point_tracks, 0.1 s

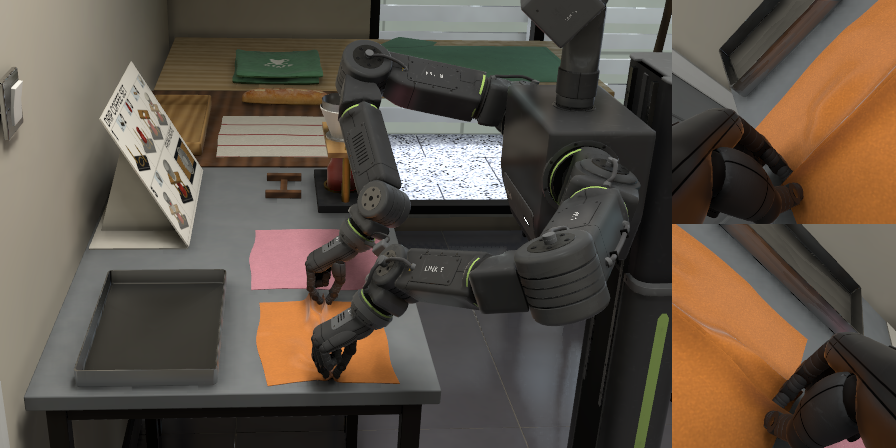R -21 131 1632, -3 91 41, -100 -1 -4, 0, tips 12 33 103, 14 46 103, 6 37 55, -8 33 50, -18 33 45. L -4 225 1421, -2 91 41, 100 1 3, 0, tips 14 -35 103, 13 -49 104, 6 -38 52, -8 -36 47, -18 -35 43. Base. Camera 795, 2 -91 -41
0: (324.7, 235.8, 1.584)
1: (328.8, 298.5, 1.633)
2: (317.3, 298.4, 1.632)
3: (0.012, 0.033, 0.103)
4: (0.014, 0.046, 0.103)
5: (0.006, 0.037, 0.055)
6: (-0.008, 0.033, 0.050)
7: (-0.018, 0.033, 0.045)
10: (333.9, 302.1, 1.372)
11: (338.8, 371.7, 1.421)
12: (325.5, 371.6, 1.420)
13: (0.014, -0.035, 0.103)
14: (0.013, -0.049, 0.104)
15: (0.006, -0.038, 0.052)
16: (-0.008, -0.036, 0.047)
17: (-0.018, -0.035, 0.043)
base: (0.000, 0.000, 0.000)

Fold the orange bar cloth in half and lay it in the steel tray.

0: (324.1, 237.7, 1.585)
1: (328.2, 300.2, 1.635)
2: (316.7, 300.1, 1.634)
3: (0.014, 0.042, 0.100)
4: (0.014, 0.042, 0.101)
5: (0.006, 0.037, 0.053)
6: (-0.008, 0.034, 0.048)
7: (-0.018, 0.034, 0.043)
10: (333.4, 302.8, 1.372)
11: (338.5, 372.3, 1.422)
12: (325.0, 372.3, 1.421)
13: (0.014, -0.041, 0.101)
14: (0.014, -0.044, 0.102)
15: (0.006, -0.037, 0.053)
17: (-0.018, -0.034, 0.043)
